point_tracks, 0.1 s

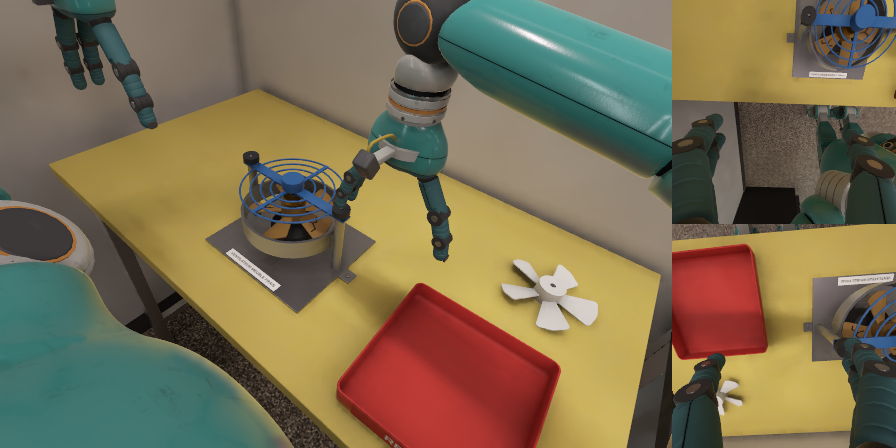R 70 -5 473, -6 73 68, -76 -48 44, 126, tips 0 -75 146, 12 74 147, -12 74 147. L -271 -159 450, -7 73 68, 76 48 -44, 126, tips 0 75 145, 12 -74 147, -12 -74 147. Base. Camera 488, 7 -73 -68
0: (408.3, 136.0, 0.391)
1: (439.7, 248.1, 0.440)
2: (345.9, 193.9, 0.505)
3: (0.000, -0.075, 0.146)
4: (0.012, 0.074, 0.147)
5: (-0.012, 0.074, 0.147)
10: (72.3, -23.3, 0.368)
11: (144.9, 113.7, 0.417)
12: (86.3, 75.0, 0.482)
13: (0.000, 0.075, 0.145)
14: (0.012, -0.074, 0.147)
15: (-0.012, -0.074, 0.147)
base: (0.000, 0.000, 0.000)

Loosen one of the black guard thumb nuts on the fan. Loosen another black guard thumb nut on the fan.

0: (408.0, 135.0, 0.391)
1: (438.0, 248.9, 0.438)
2: (347.3, 192.0, 0.507)
3: (0.000, -0.073, 0.146)
4: (0.012, 0.072, 0.147)
5: (-0.012, 0.072, 0.147)
10: (75.1, -22.3, 0.370)
11: (145.8, 114.6, 0.418)
12: (89.6, 75.1, 0.484)
13: (0.000, 0.074, 0.145)
14: (0.012, -0.072, 0.147)
15: (-0.012, -0.072, 0.147)
